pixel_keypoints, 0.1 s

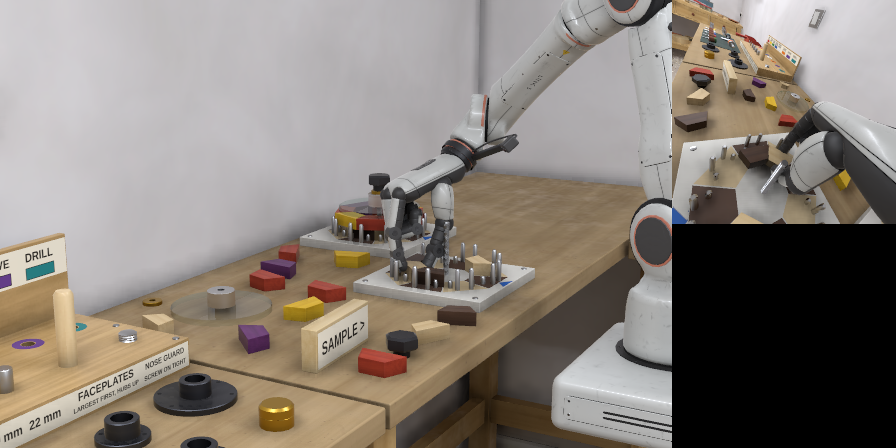R 131 62 1767, -7 100 -4, -94 -8 -33, 12, tips 21 42 176, 22 88 178, 9 64 89, -15 61 79, -31 60 72. Base. Camera 503, -1 -97 -22

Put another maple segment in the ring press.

R579448500580555499569553501t501502500i501498499m500500500r500501500l501500500 B500500500
